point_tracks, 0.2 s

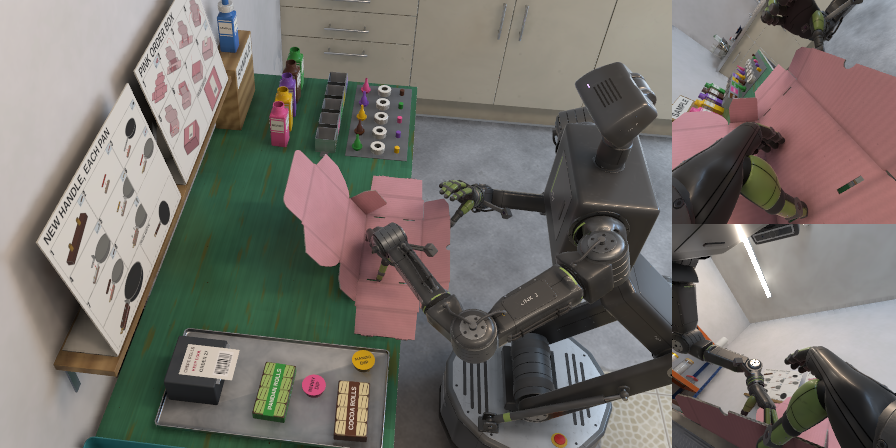R 296 -31 1820, -65 57 -49, -2 -67 -74, 96, tips 16 -16 122, 21 106 124, 4 106 125, -13 107 122, -28 104 102. L 115 94 1780, -17 67 73, -11 72 -69, 88, tips 15 5 124, 21 -99 125, 4 -98 125, -12 -99 122, -28 -99 105. Base. Camera 2160, 2 -69 -72
0: (473.7, 186.3, 1.880)
1: (446.0, 226.1, 1.864)
2: (450.5, 195.9, 1.777)
3: (0.016, -0.016, 0.122)
4: (0.021, 0.106, 0.124)
5: (0.004, 0.106, 0.125)
6: (-0.013, 0.107, 0.122)
7: (-0.028, 0.104, 0.102)
10: (390.7, 228.9, 1.693)
11: (378.7, 276.3, 1.743)
12: (381.5, 244.2, 1.817)
13: (0.015, 0.005, 0.124)
14: (0.021, -0.099, 0.125)
15: (0.004, -0.098, 0.125)
16: (-0.012, -0.099, 0.122)
17: (-0.028, -0.099, 0.105)
base: (0.000, 0.000, 0.000)

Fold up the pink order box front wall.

0: (467.4, 174.5, 1.850)
1: (441.9, 217.1, 1.843)
2: (443.3, 189.9, 1.753)
3: (0.015, -0.011, 0.124)
4: (0.020, 0.106, 0.124)
10: (391.2, 231.0, 1.702)
11: (379.4, 278.6, 1.749)
12: (382.3, 248.0, 1.824)
13: (0.015, 0.004, 0.124)
14: (0.024, -0.098, 0.126)
17: (-0.028, -0.099, 0.106)
